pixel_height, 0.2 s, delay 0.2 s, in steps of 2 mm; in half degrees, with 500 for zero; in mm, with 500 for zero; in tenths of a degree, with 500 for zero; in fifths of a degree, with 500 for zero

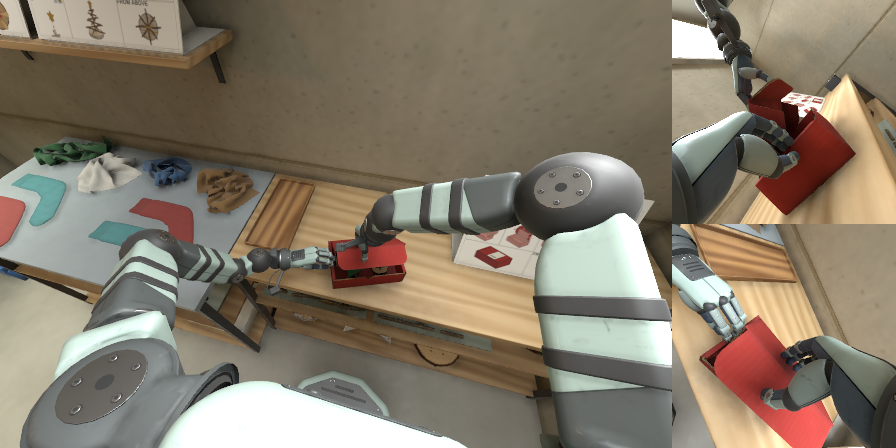R 72 585 344, 3 97 -23, -12 23 97, 51, tips 13 15 104, 17 79 106, 4 78 105, -11 76 102. L -28 681 351, 69 72 10, -71 69 -9, 12, tips 13 -33 102, 18 -55 105, 4 -58 105, -11 -52 101. Base. Head 14 53. Camera 1524, 0 80 60, 100 0 0

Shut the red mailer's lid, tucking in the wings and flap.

R361250468500500500481t500505500i500496500m500496500r500498500 L326266417498500503488t500500500i500506498m500505500r500500500 B500500500 E500500
